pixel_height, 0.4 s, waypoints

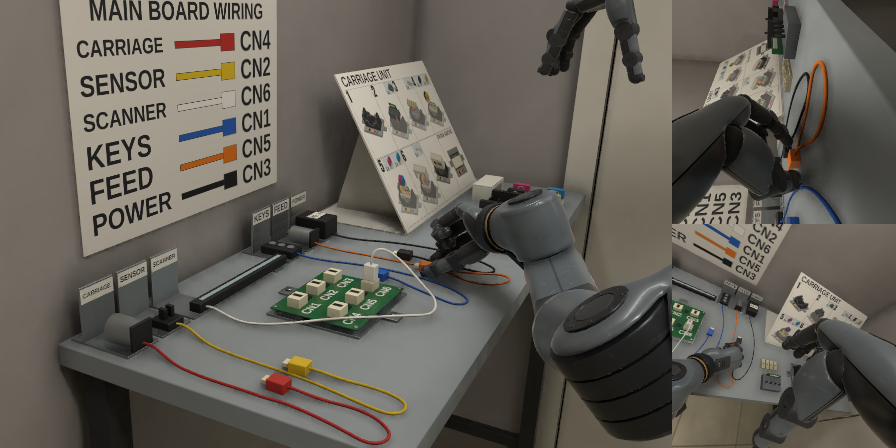R 326 68 876, 0 100 0, -65 0 76, 96, tips 17 -13 122, 29 106 124, 6 107 125, -18 107 121. L 154 359 941, -69 64 34, -26 22 -94, 18, tips 16 -23 124, 26 -70 125, 6 -44 75, -13 -40 67. Base. Camera 378, 1 31 95, 100 -3 0

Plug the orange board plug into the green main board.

R590067311 L432261018500500500492t500495500i499505500m500500500r500499499
